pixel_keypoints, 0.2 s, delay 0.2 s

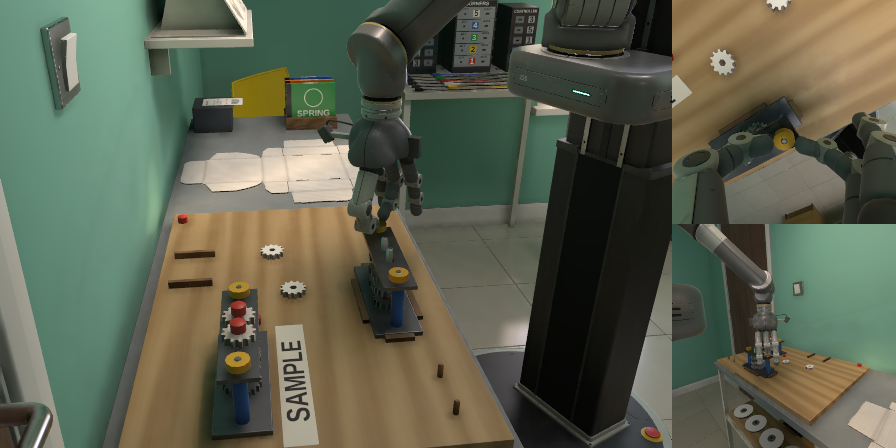R 67 -3 1027, 0 91 42, 46 -38 80, 25, tips 0 -25 158, 30 96 176, 0 23 161, -30 95 176. Base. Camera 555, 0 -90 -43

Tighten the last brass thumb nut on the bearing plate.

R543389500546504498536488501t500500499i500526483m500500499r500527483 B500500500
